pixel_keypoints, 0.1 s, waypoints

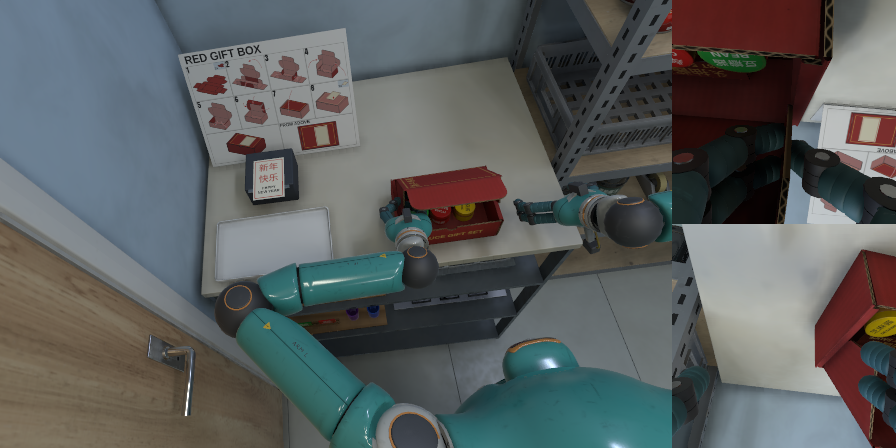R 418 -52 866, -6 -21 98, -92 38 3, 94, tips 0 -56 146, 12 55 147, -12 55 147. L 143 -49 950, 2 -53 85, -99 14 10, 0, tips 0 8 144, 12 -5 145, -12 -7 146. Base. Camera 929, -12 -47 -87

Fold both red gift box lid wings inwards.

R755413421737390441694466431t500494500i500506500m500506499 L570509504557467504569464504t500483491i500520489m500514493 B500500500
